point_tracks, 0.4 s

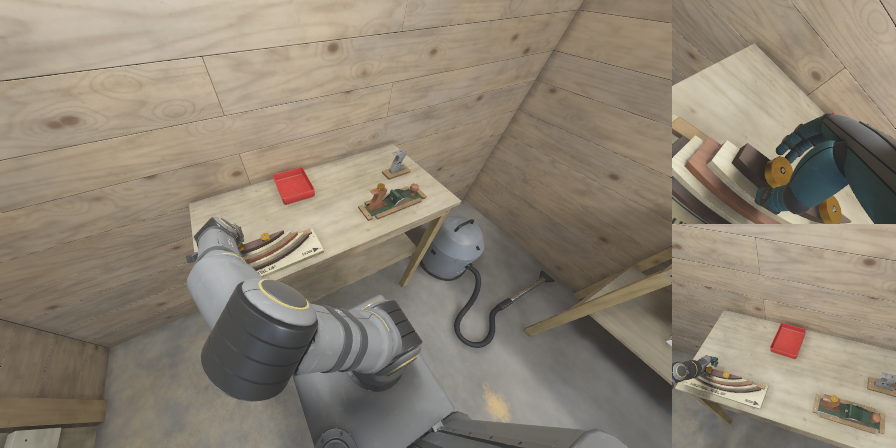R -293 69 675, 0 63 77, -30 -74 60, 40, tips 13 13 104, 18 65 105, 3 66 105. Base. Camera 1553, 0 -63 -77
0: (222.2, 220.2, 0.582)
1: (238.1, 253.9, 0.657)
2: (237.4, 238.1, 0.693)
3: (0.013, 0.013, 0.104)
4: (0.018, 0.065, 0.105)
5: (0.003, 0.066, 0.105)
base: (0.000, 0.000, 0.000)

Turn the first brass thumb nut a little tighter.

0: (216.9, 209.2, 0.541)
1: (233.0, 245.4, 0.620)
2: (232.2, 228.6, 0.653)
